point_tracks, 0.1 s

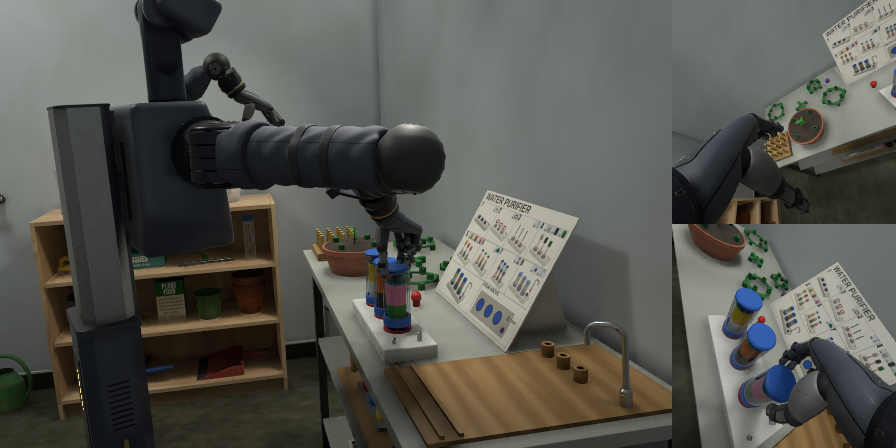R 122 90 1215, 5 98 19, 61 -17 77, 59, tips 14 10 124, 24 83 125, 6 84 126, -10 41 61, -21 40 55. L -207 -241 1628, 5 98 20, -93 12 -34, 96, tips 15 12 123, 21 -106 124, 4 -106 125, -13 -107 122, -28 -104 102. Base. Camera 502, -5 -98 -20
0: (392.3, 209.2, 1.192)
1: (383.5, 270.6, 1.184)
2: (403.7, 261.8, 1.245)
3: (0.014, 0.010, 0.124)
4: (0.024, 0.083, 0.125)
5: (0.006, 0.084, 0.126)
6: (-0.010, 0.041, 0.061)
7: (-0.021, 0.040, 0.055)
10: (257.3, 92.3, 1.604)
11: (240.0, 137.8, 1.608)
12: (280.7, 135.0, 1.647)
13: (0.015, 0.012, 0.123)
14: (0.021, -0.106, 0.124)
15: (0.004, -0.106, 0.125)
16: (-0.013, -0.107, 0.122)
17: (-0.028, -0.104, 0.102)
base: (0.000, 0.000, 0.000)

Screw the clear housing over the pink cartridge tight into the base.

0: (392.9, 208.8, 1.191)
1: (390.5, 270.8, 1.178)
2: (398.3, 260.6, 1.252)
3: (0.015, 0.010, 0.124)
5: (0.007, 0.084, 0.126)
6: (-0.010, 0.039, 0.064)
7: (-0.021, 0.039, 0.058)
10: (257.4, 92.4, 1.604)
11: (240.1, 137.9, 1.609)
12: (280.7, 135.1, 1.648)
